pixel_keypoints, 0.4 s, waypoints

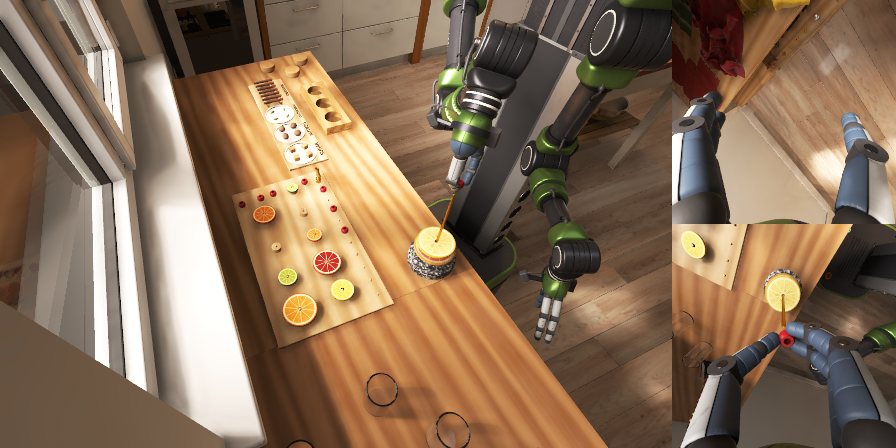R 238 -84 716, 6 64 77, 58 -65 50, 8, tips 0 -13 145, 12 11 147, -12 14 147. L 541 249 972, -8 90 43, 39 -36 84, 126, tips 0 75 145, 12 -74 147, -12 -74 147. Base. Camera 1640, 0 -61 -79

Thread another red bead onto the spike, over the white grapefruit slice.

R630369520616448520620439514t500504499i500496498m500495498 L718582500 B500500500
